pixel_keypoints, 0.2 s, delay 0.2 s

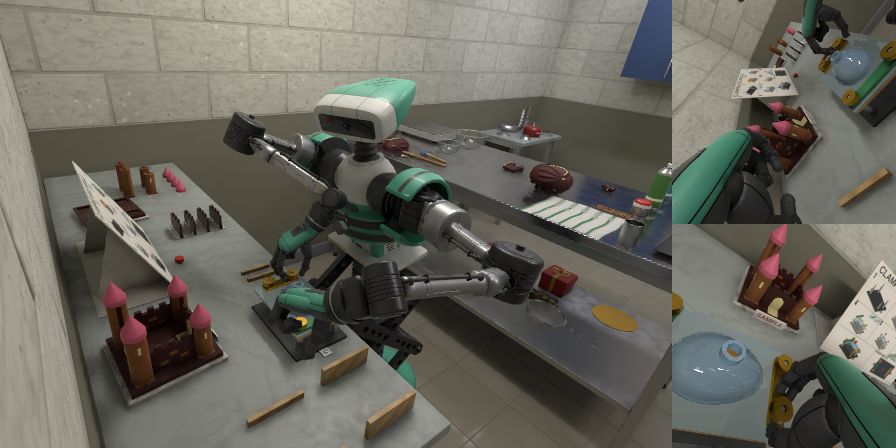R -111 127 1003, -8 89 46, -94 9 -34, 32, tips 15 25 124, 24 72 125, 6 71 125, -10 40 65, -22 39 59. L -78 198 645, -46 84 28, 61 53 -59, 16, tips 17 -26 107, 17 -69 108, 6 -44 74, -10 -40 66, -21 -39 60. Base. Camera 658, 7 -89 -45

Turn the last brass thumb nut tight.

R458510502466566510447577493t500497500i500500500m500501500r500500500l500500500 L484590501457685503448665498t500501500i500500500m500500500r500500500l500500499 B500500500
